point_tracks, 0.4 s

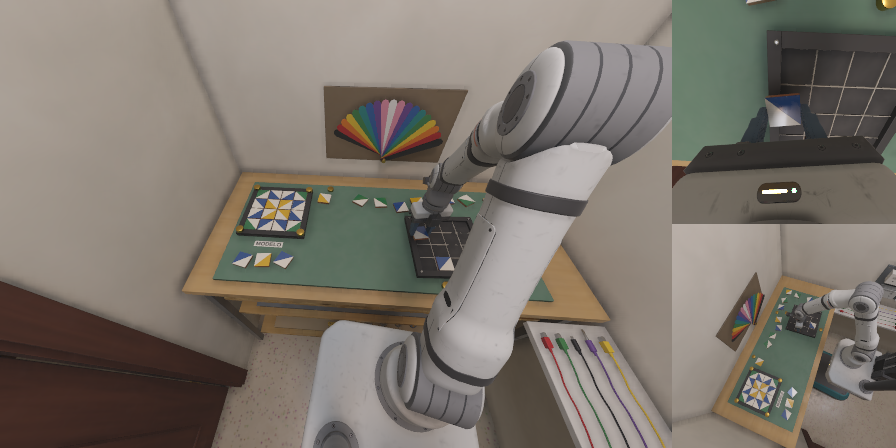R 284 22 751, -1 62 78, 99 -8 7, 47. Base. Camera 672, 0 -62 -78
0: (431.9, 205.1, 0.657)
1: (409.9, 230.5, 0.748)
2: (429.3, 228.9, 0.753)
base: (0.000, 0.000, 0.000)

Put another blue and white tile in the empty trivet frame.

0: (436.0, 207.2, 0.670)
1: (415.3, 230.9, 0.764)
2: (432.1, 231.3, 0.763)
